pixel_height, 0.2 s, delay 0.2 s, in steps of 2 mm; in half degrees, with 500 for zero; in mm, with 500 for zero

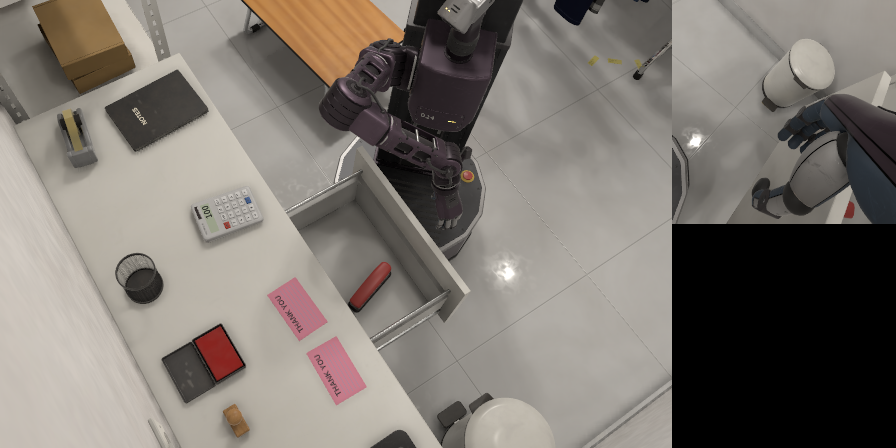R 343 1429 707, -18 94 29, 51 34 -79, 51, tips 12 7 104, 18 71 105, 3 72 105, -11 73 102, -23 73 92. Camera 2203, 5 91 42, 100 -6 0

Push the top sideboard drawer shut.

R429217373501501500501t500500500i500500500m500500500r500500500
